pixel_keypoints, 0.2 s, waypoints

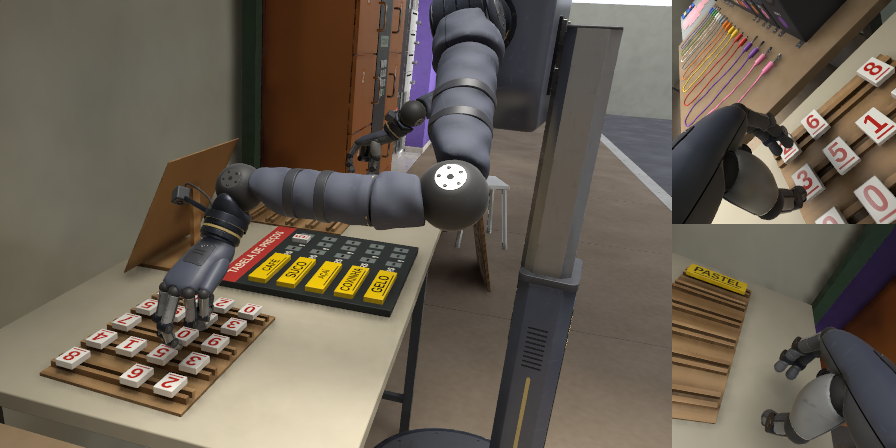R 72 -156 1626, -25 95 17, -84 -30 45, 43, tips 15 18 125, 24 75 126, 6 76 125, -10 40 66, -22 39 59. L -216 154 808, -6 95 32, 47 -25 85, 42, tips 15 -18 125, 24 -75 126, 6 -75 126, -10 -40 66, -21 -39 59. Base. Camera 1344, 6 -95 -32

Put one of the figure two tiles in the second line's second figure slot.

R534359500534425499513414501t500500500i500499500m500500500r500500500l500500500 L334570449351673455323705448t500500500i500501500m500500500r500500500l500500500 B500500500
